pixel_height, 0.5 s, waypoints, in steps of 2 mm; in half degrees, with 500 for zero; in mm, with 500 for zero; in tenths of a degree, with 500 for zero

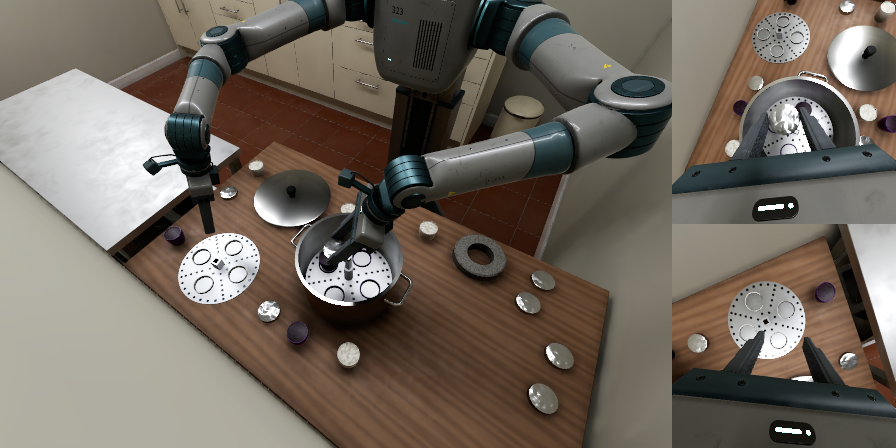R -366 629 504, -20 98 -9, -41 0 91, 71. L -22 586 374, -49 87 8, 16 0 99, 57. Base. Camera 1586, -3 80 60, 100 4 0

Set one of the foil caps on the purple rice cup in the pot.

R165216464494476510500 L323230493501521500498 B500500500
